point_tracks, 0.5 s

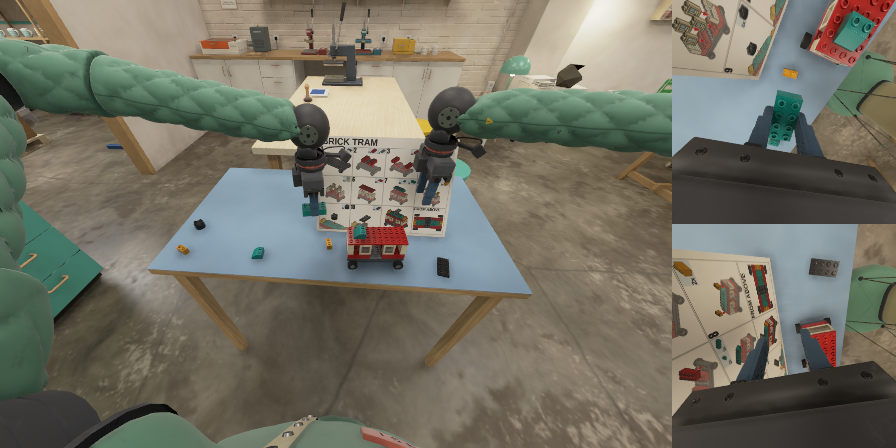R 236 -79 602, 0 72 69, 2 69 -72, 45. L -58 -46 601, -1 72 69, 15 68 -72, 30. Base. Head 6 43. Camera 540, 0 -72 -69
0: (436.6, 151.3, 0.519)
1: (419.1, 186.5, 0.626)
2: (426.5, 201.0, 0.579)
10: (310.2, 165.6, 0.518)
11: (314.0, 212.0, 0.583)
12: (312.5, 200.2, 0.619)
base: (0.000, 0.000, 0.000)
head: (0.107, 0.751)

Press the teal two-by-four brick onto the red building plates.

0: (436.9, 151.4, 0.519)
1: (419.4, 186.6, 0.626)
2: (426.8, 201.1, 0.578)
10: (368.5, 174.1, 0.496)
11: (364.7, 220.1, 0.564)
12: (362.8, 209.8, 0.593)
